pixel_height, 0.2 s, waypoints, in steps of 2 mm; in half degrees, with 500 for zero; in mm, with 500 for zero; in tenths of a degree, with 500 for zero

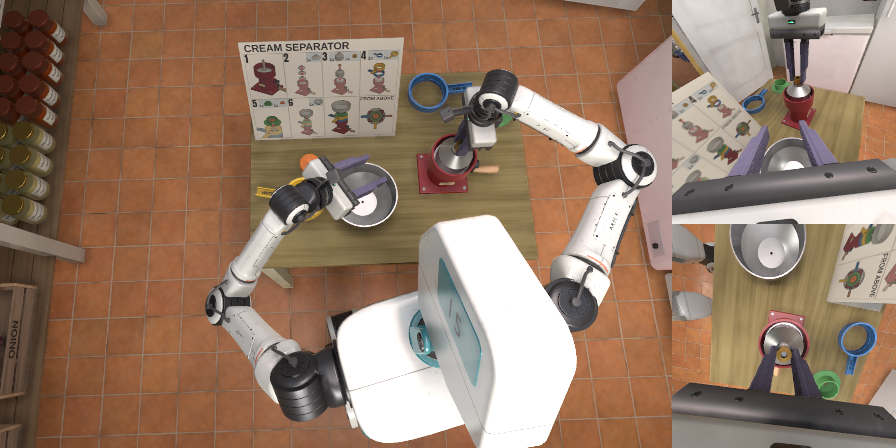R 301 1030 438, 0 100 0, -6 0 100, 27. L 80 992 357, 67 57 47, 57 0 -82, 56. Base. Camera 1979, 0 97 23, 100 0 0

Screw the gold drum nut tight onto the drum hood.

R460144475500552500474 L371170494 B500500500
